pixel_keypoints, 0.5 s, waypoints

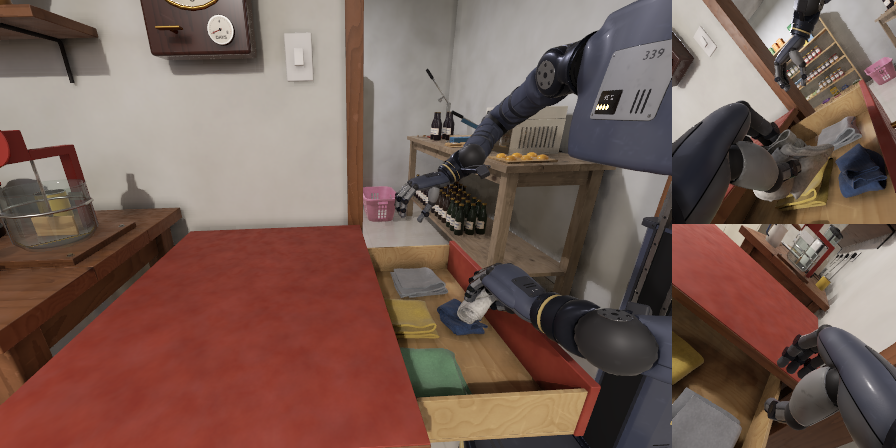R 210 -25 848, -32 91 28, -93 -25 -26, 39, tips 15 20 124, 21 74 125, 4 74 125, -13 75 122, -27 77 109. L 282 138 578, -18 48 86, 23 87 -44, 6, tips 19 -35 125, 20 -57 127, 4 -55 126, -12 -49 121, -28 -50 110. Base. Camera 1161, -3 -94 -35

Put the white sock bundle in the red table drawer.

R592424500585489501564480499t500499500i500500500m500500500r500501500l500500500 L683582548650620544647605540t499476491i500516494m500506497r501501499l500499500 B500500500
